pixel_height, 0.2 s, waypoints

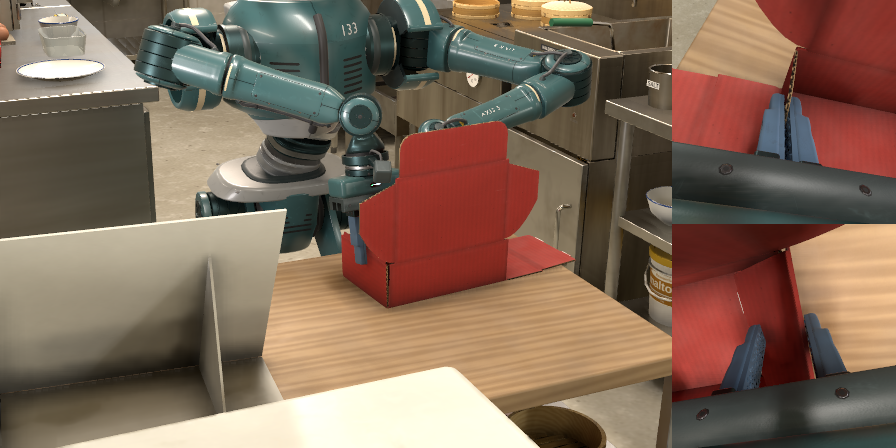R 58 617 1479, 10 98 -19, -88 0 -47, 37. L 241 636 1557, 38 59 -71, -88 0 -47, 2. Base. Camera 680, 0 36 93, 100 0 0

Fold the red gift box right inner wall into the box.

R376262050484500491498 L489251031502499500501 B500500500
